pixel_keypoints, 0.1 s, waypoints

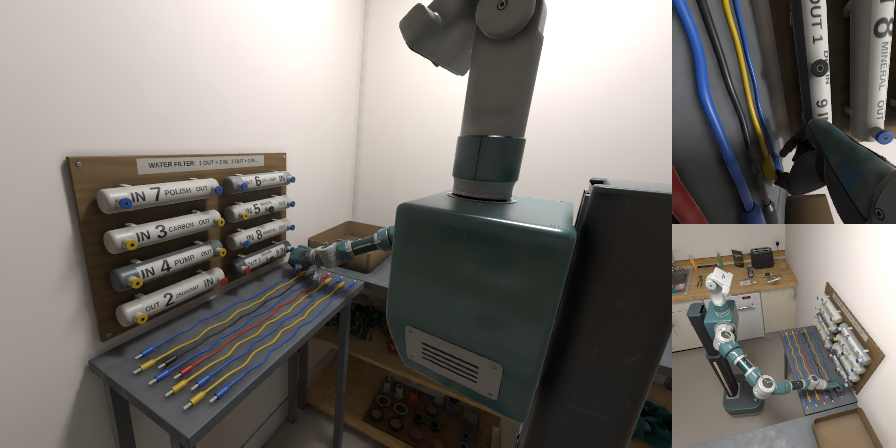R -147 170 1189, -15 46 87, -93 -37 4, 10, tips 14 29 125, 15 65 126, 6 44 74, -10 40 66, -22 39 60. Base. Camera 505, 5 -96 -27

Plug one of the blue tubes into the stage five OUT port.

R460545497468567493459562500t502498500i500500500m500500500r500500500l501500500 B500500500
